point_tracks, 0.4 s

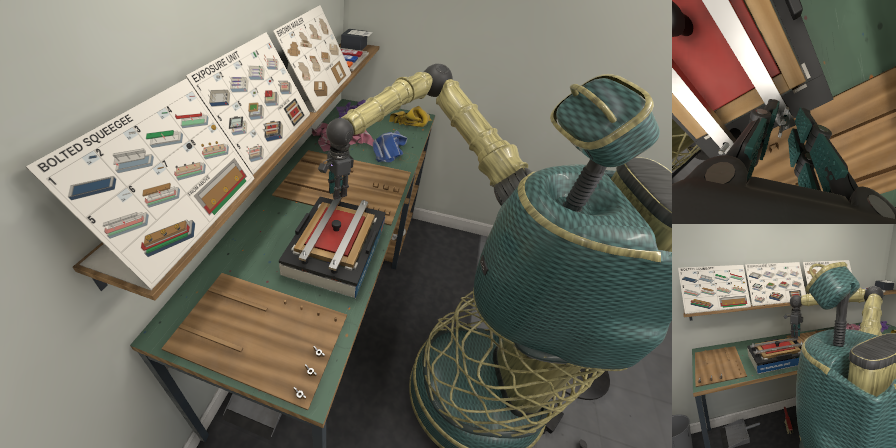R 7 -121 1301, -2 74 67, -43 -61 66, 25. Camera 937, 2 -74 -68
0: (337.9, 161.0, 1.221)
1: (339.7, 193.0, 1.286)
2: (334.4, 186.1, 1.316)

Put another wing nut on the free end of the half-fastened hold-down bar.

0: (337.8, 151.0, 1.180)
1: (339.5, 184.6, 1.245)
2: (334.3, 177.6, 1.276)
